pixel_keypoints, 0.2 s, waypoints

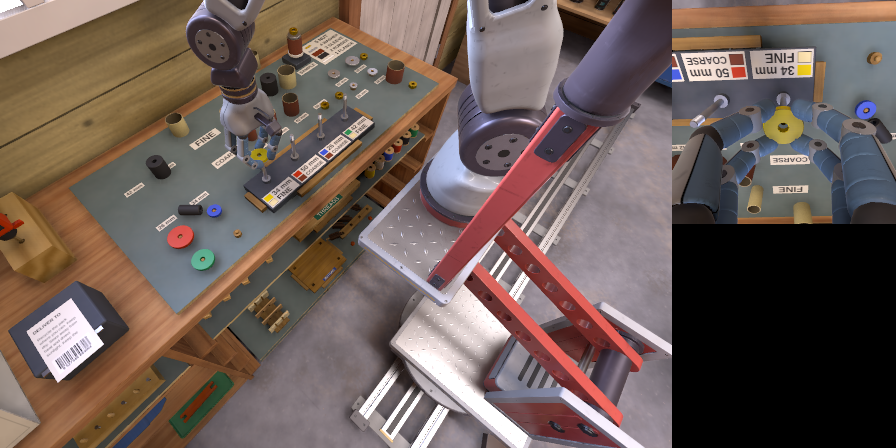R -163 -147 660, -1 50 87, -67 64 -37, 13, tips 20 -14 146, 18 14 146, -18 13 146, -18 -14 146. Base. Camera 1444, 1 -49 -87

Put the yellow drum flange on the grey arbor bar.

R410328506426392502419400509t499511495i502483493m502484493r502516493 B500500500
